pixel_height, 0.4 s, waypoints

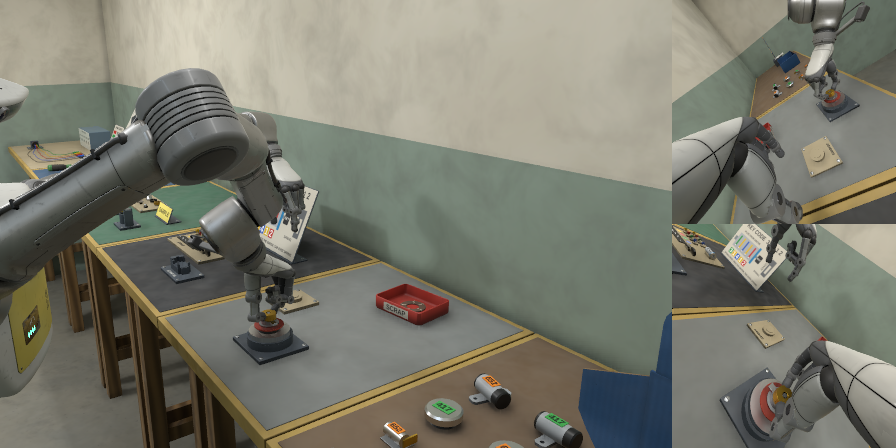R -132 495 1039, -1 100 0, 57 1 82, 10, tips 17 32 121, 19 70 124, 7 47 73, -11 44 64. L -125 398 1330, 2 100 -2, -67 2 74, 45, tips 12 -9 134, 16 -92 135, 7 -47 80, -11 -43 71. Base. Camera 556, 0 29 96, 100 1 0

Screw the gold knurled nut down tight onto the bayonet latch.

R268315061500596499490t500510497i502488496m500501495r500502496 L282221158500501501501t500500500i500500500m500500500r501500499 B500500500
